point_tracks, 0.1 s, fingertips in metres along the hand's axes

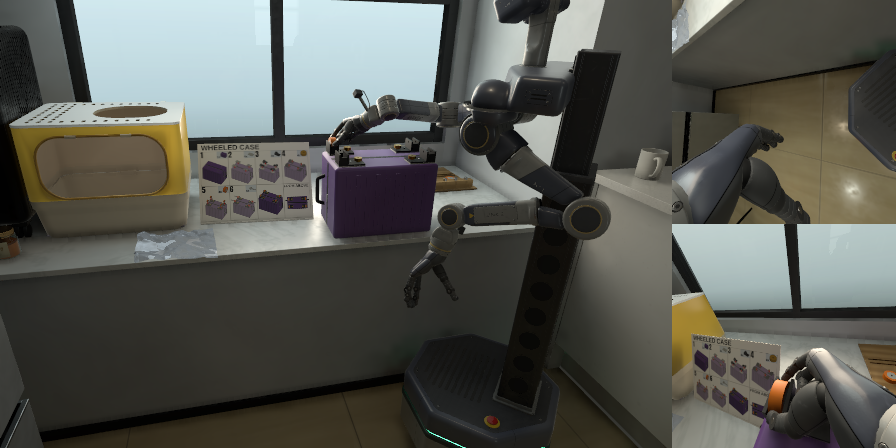R -9 -298 1659, -70 70 14, -23 -41 88, 30, tips 16 15 124, 16 76 126, 6 45 63, -10 42 56, -22 41 51. L 263 204 1244, 22 97 -5, 81 -21 -55, 96, tips 15 12 123, 21 -106 124, 4 -106 125, -13 -107 122, -28 -104 102. Base. Camera 1392, 3 -91 -41
0: (356.1, 115.9, 1.642)
1: (334.2, 142.1, 1.637)
2: (331.0, 138.5, 1.681)
3 thumb: (0.016, 0.015, 0.124)
4 index: (0.016, 0.076, 0.126)
5 middle: (0.006, 0.045, 0.063)
6 ring: (-0.010, 0.042, 0.056)
7 little: (-0.022, 0.041, 0.051)
10: (422.1, 255.0, 1.249)
11: (452.9, 295.7, 1.212)
12: (413.1, 300.9, 1.275)
13 thumb: (0.015, 0.012, 0.123)
14 index: (0.021, -0.106, 0.124)
15 middle: (0.004, -0.106, 0.125)
16 ring: (-0.013, -0.107, 0.122)
17 little: (-0.028, -0.104, 0.102)
base: (0.000, 0.000, 0.000)

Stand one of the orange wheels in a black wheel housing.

0: (356.2, 116.0, 1.642)
1: (334.4, 142.3, 1.636)
2: (331.0, 138.5, 1.683)
3 thumb: (0.016, 0.012, 0.124)
4 index: (0.017, 0.079, 0.126)
6 ring: (-0.010, 0.042, 0.057)
7 little: (-0.021, 0.041, 0.051)
10: (422.0, 254.9, 1.249)
11: (452.8, 295.6, 1.212)
12: (413.1, 300.9, 1.276)
